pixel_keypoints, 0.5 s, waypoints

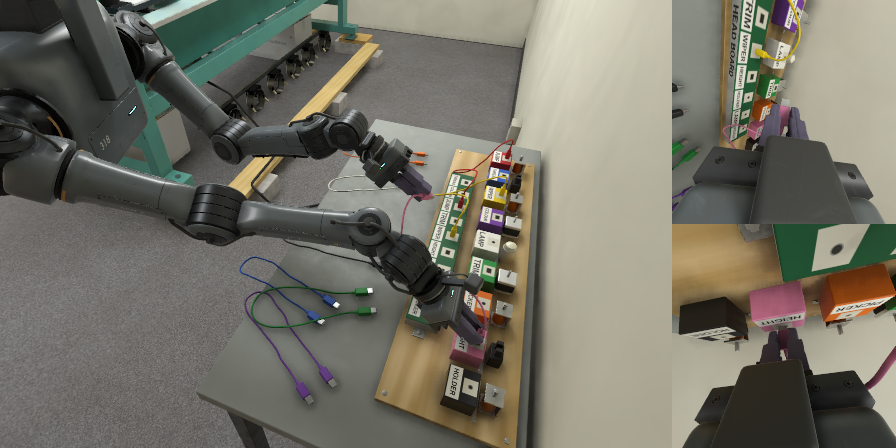R 259 203 732, 67 68 29, 37 -65 66, 15. L 189 -72 860, 78 61 15, 55 -54 -64, 15. Base. Camera 734, 0 -72 -69

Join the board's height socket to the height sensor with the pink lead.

R596607517632674525633661511 L543398500588446506581454495 B500500500
